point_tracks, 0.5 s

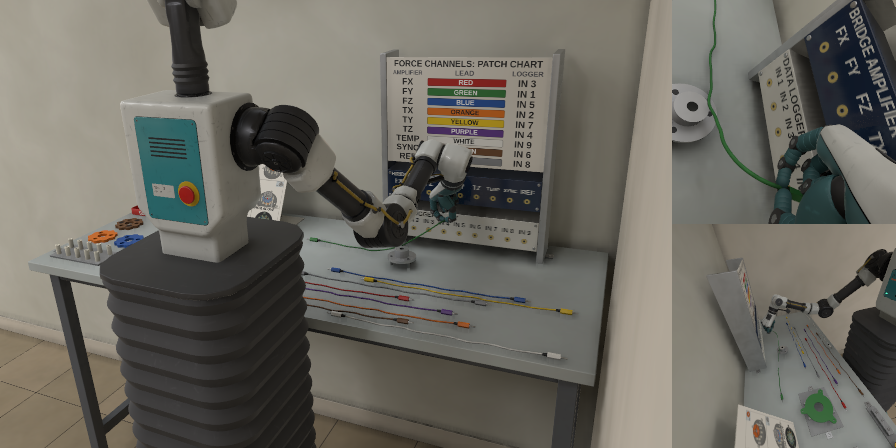R 307 -4 1666, 30 89 35, -34 -24 91, 0, tips 18 37 106, 22 52 108, 7 45 63, -10 43 56, -22 42 51. Base. Camera 736, -5 -93 -36
0: (436.4, 181.6, 1.624)
1: (448.7, 222.3, 1.657)
2: (445.0, 220.5, 1.675)
3: (0.018, 0.037, 0.106)
4: (0.022, 0.052, 0.108)
5: (0.007, 0.045, 0.063)
6: (-0.010, 0.043, 0.056)
7: (-0.022, 0.042, 0.051)
base: (0.000, 0.000, 0.000)

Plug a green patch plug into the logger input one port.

0: (411.9, 173.1, 1.614)
1: (424.5, 211.1, 1.667)
2: (418.9, 209.7, 1.681)
3: (0.019, 0.044, 0.102)
4: (0.020, 0.044, 0.103)
6: (-0.010, 0.043, 0.057)
